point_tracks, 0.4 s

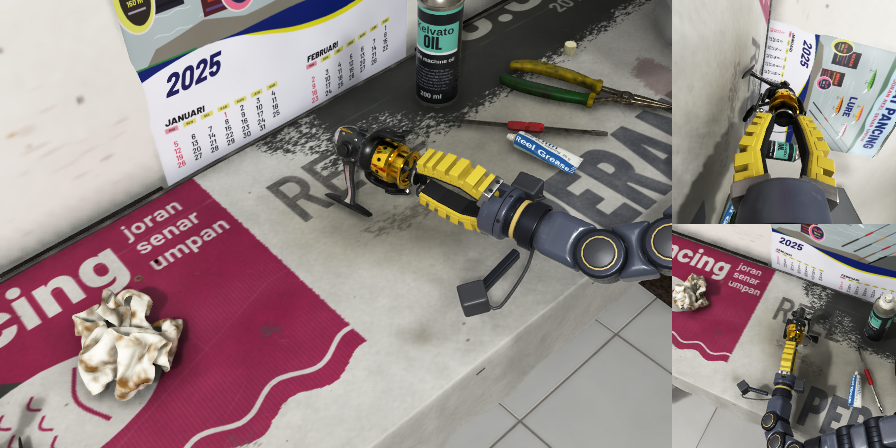R 97 -42 728, -78 -41 47, -13 -63 -77, 22. Camera 564, -6 -69 -72
0: (545.3, 230.5, 0.672)
1: (434.0, 193.8, 0.744)
2: (432.8, 164.9, 0.712)

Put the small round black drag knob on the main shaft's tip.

0: (542.4, 229.0, 0.674)
1: (431.6, 191.6, 0.745)
2: (430.3, 164.9, 0.715)
